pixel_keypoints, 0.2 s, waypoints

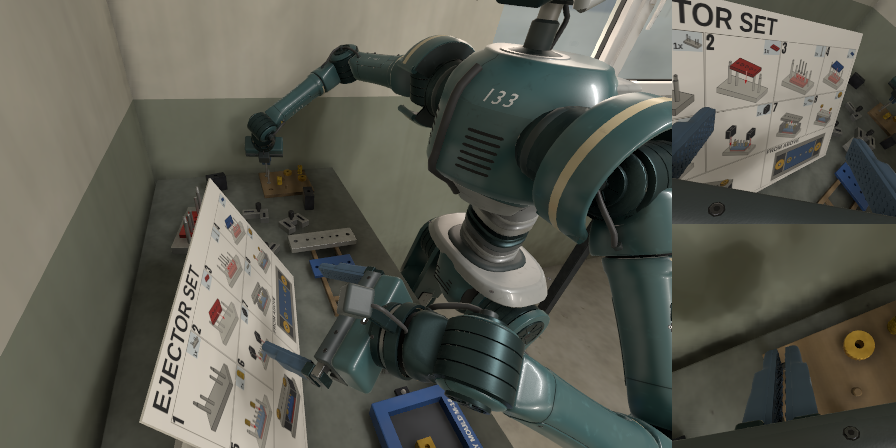R -230 -209 1125, -14 26 95, 99 0 15, 5. L -39 103 419, -75 -5 66, 51 -68 53, 110. Base. Camera 1424, 7 -81 -58

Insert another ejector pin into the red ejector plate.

R426368483426396485430396484 L550662500 B500500500
